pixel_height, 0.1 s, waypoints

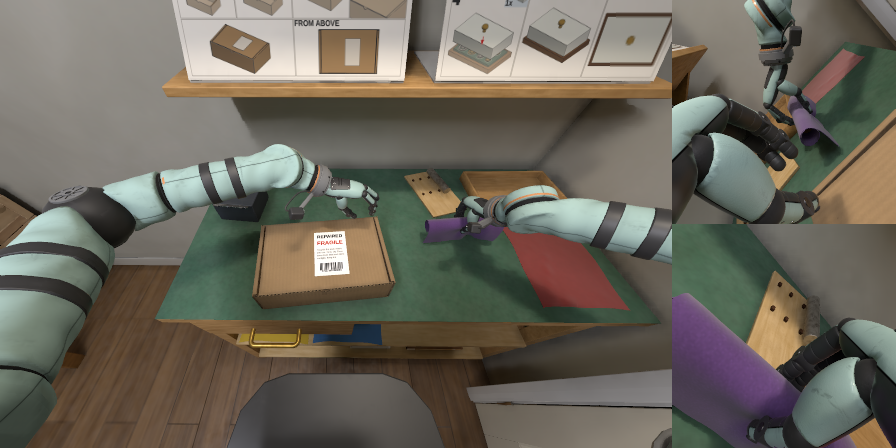R 329 466 369, 0 100 6, -3 -6 100, 20, tips 12 16 105, 17 49 106, 5 49 106. L 60 393 340, 39 92 2, -92 39 -3, 29, tips 12 -19 104, 18 -60 105, 3 -60 105. Base. Head 0 43. Camera 536, 0 79 62, 100 0 0

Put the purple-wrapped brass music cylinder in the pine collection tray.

R476213088499500500486t503529491i499480491m500489495 L361212144500498500501t500499500i500501500m500500500 B500500500 E499500
